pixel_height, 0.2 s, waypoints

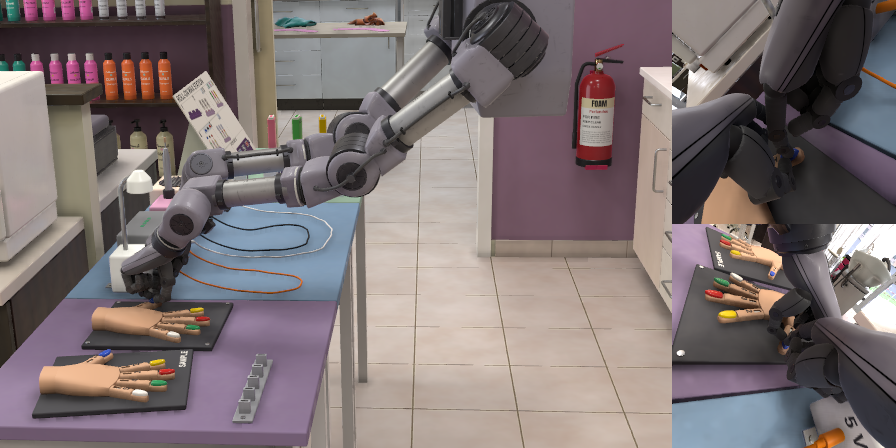R -331 707 1876, 5 100 -8, -62 -3 -78, 0, tips 27 83 88, 27 111 121, 5 40 64, -11 38 59, -27 36 55. L -371 718 1813, -2 100 2, 89 3 -45, 2, tips 15 -33 109, 22 -55 109, 5 -45 63, -12 -43 56, -28 -40 51. Base. Camera 739, -1 30 95, 100 2 0

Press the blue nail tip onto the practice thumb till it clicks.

R178286025503499498500t500500500i500499501m500500501r500500500l500500500 L152303017500500500498t504486493i499511493m500500500r500501501l500501500 B500500500
